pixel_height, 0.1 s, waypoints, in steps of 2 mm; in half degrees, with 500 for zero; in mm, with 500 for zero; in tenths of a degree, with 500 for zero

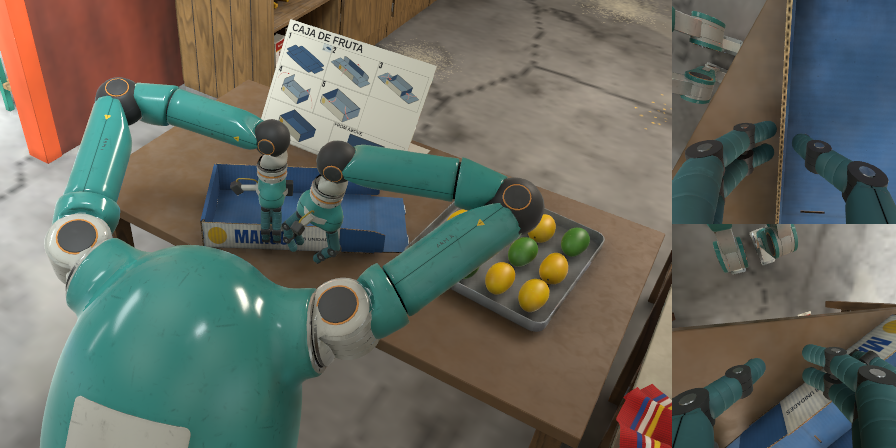R -12 915 1007, -20 97 12, -82 -24 52, 33, tips 0 -25 145, 12 24 147, -12 24 146. L -89 985 1135, 0 100 -1, 0 1 100, 14, tips 0 16 145, 12 -15 147, -12 -16 147. Base. Camera 1839, 3 64 76, 100 -5 0

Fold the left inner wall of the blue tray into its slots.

R307248462500500500501t500499500i500499500m500500499 L272235421500500499488t500494500i500508500m500506500 B500500500
